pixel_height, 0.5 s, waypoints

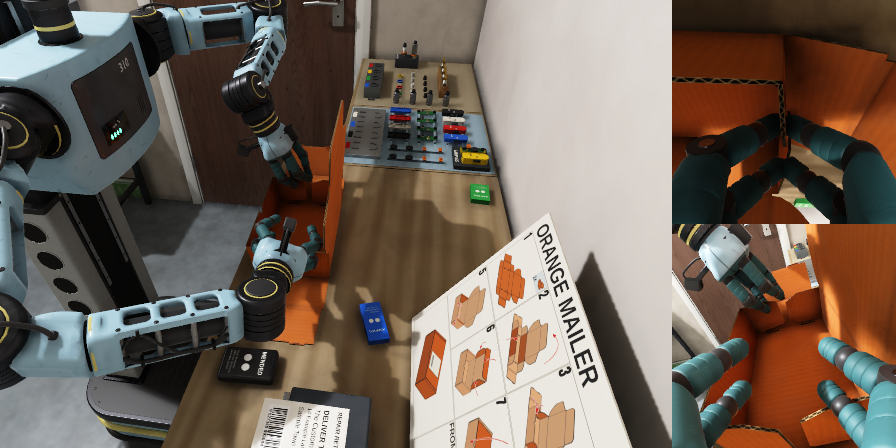R -82 535 582, 9 26 96, 96 25 -16, 49, tips 18 -33 131, 19 33 131, -19 34 131, -19 -33 131. L -79 564 796, 44 90 -4, 9 0 100, 0, tips 18 6 130, 19 -6 131, -19 -5 129, -19 5 129. Base. Camera 634, 0 66 75, 100 0 0

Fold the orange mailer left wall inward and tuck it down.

R290238087498498484501t500500500i500500500m500511501r500500500 L304182059500500499501t501480489i500532477m500528480r500472480 B500500500
